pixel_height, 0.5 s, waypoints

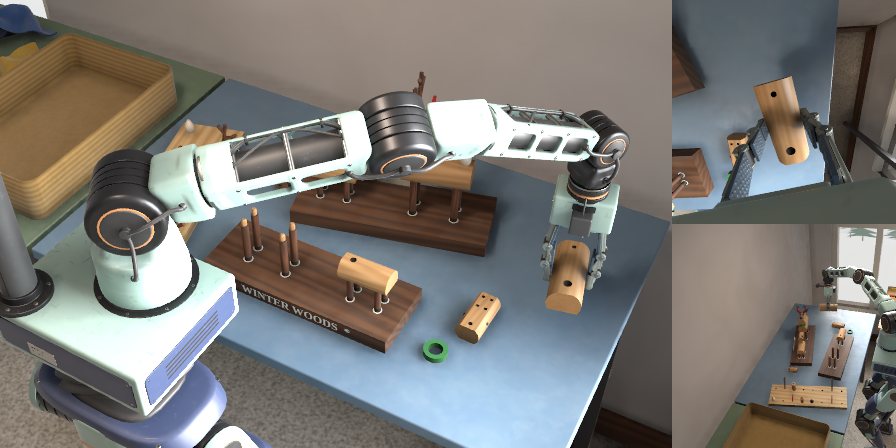R 372 1114 1076, 0 100 0, 95 0 -30, 56. Base. Camera 1208, -1 68 73, 100 2 0

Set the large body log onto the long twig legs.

R570263111500500500491 B500500500
